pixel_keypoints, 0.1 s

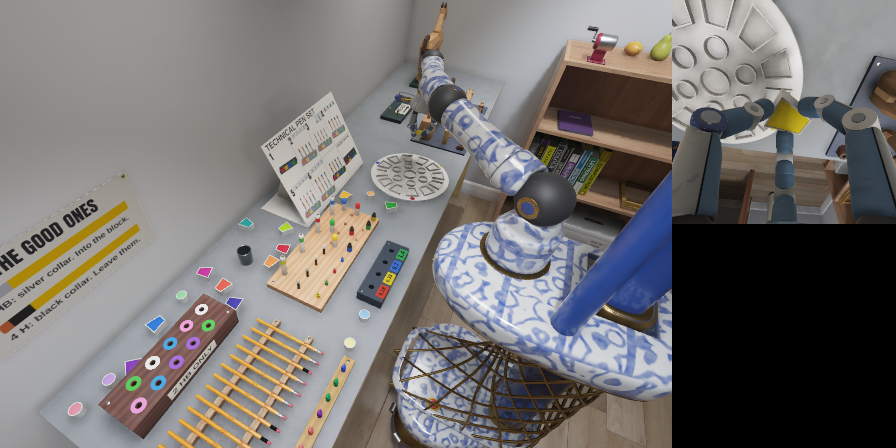R 303 -342 1336, -2 71 70, 74 -46 49, 27, tips 0 -19 146, 19 12 147, -19 12 146. Base. Camera 822, 2 -71 -70

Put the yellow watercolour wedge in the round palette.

R588313495579362498584358493t500503499i491498496m510497496 B500500500
